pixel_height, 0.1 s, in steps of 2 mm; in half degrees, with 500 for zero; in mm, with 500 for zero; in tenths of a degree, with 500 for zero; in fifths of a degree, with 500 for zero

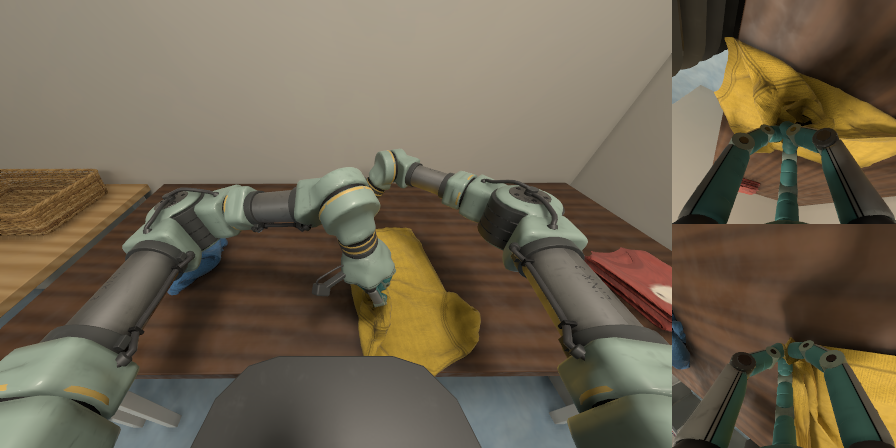R 21 458 531, -49 87 7, 76 46 -46, 3, tips 0 -6 148, 9 7 146, -8 7 148. L 84 400 251, 31 95 0, -82 26 50, 0, tips 0 3 145, -1 -8 145, -9 3 142. Base. Head 0 40. Camera 1299, 0 65 76, 100 0 0

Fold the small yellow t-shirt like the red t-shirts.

R343225419501499506544t500534474i463477464m538476461 L386297442500500496542t500471477i470526464m532509475
